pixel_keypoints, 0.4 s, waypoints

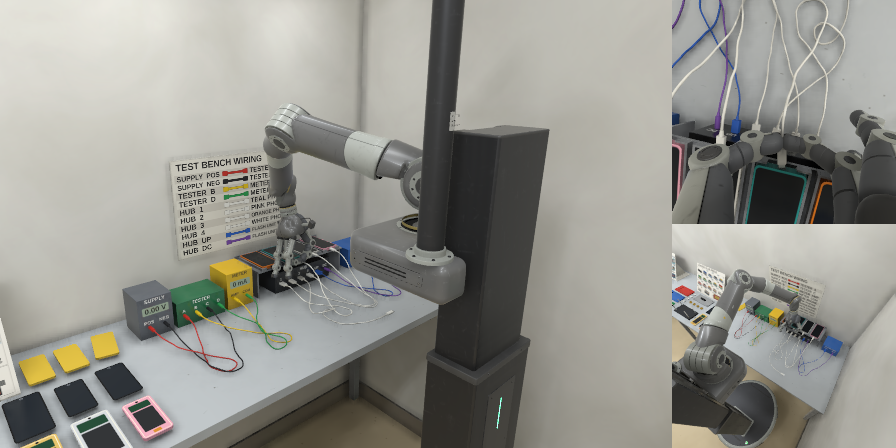R -121 132 1637, 21 95 25, -63 32 -71, 0, tips 0 -13 158, 30 94 176, 0 7 161, -30 102 174. Base. Camera 721, 1 -96 -30

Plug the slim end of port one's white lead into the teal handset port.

R455507500464553501461557501t500509495i500500500m500486491r500506496 B500500500
